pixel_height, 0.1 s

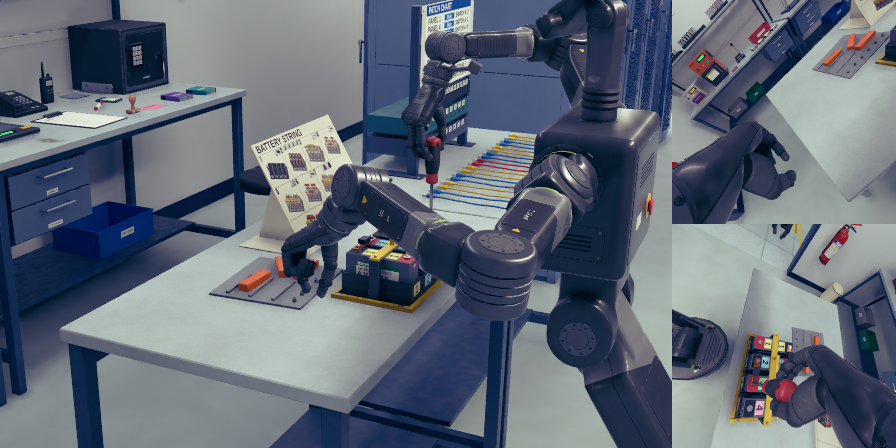R 214 484 1990, 24 95 19, -75 31 -58, 29, tips 15 25 124, 24 68 125, 7 70 125, -10 41 57, -22 41 52. L -36 591 1451, 0 100 0, 81 0 -58, 6, tips 16 -32 124, 16 -62 126, 6 -43 74, -10 -40 66, -22 -39 59. Base. Camera 792, 0 31 95, 100 0 0

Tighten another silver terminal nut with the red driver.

R431149308500557500485t501513497i499496499m500492498r500500499l500500499 L312287201500500500501t500500500i500500500m500500500r500500500l500500499 B500500500
